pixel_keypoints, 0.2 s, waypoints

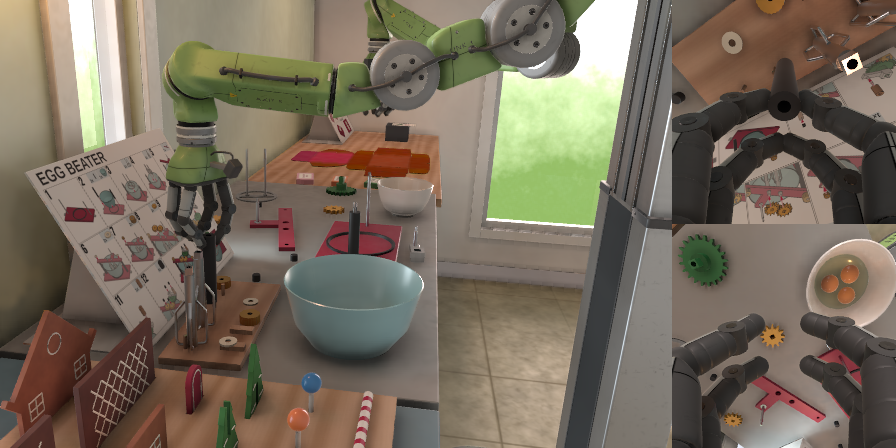R 109 -306 1556, -3 95 30, 73 23 -64, 25, tips 18 -21 147, 18 20 146, -18 20 146, -18 -21 146. L -217 19 928, -3 95 31, -62 22 -75, 14, tips 19 15 146, 18 -15 146, -18 -5 145, -18 5 145. Base. Camera 1269, 3 -95 -31

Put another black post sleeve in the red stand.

R541261500532328502547331498t500500500i500501500m500501500r500500500 L368388506366499512376495500t500472485i500540474m500535474r500465474 B500500500
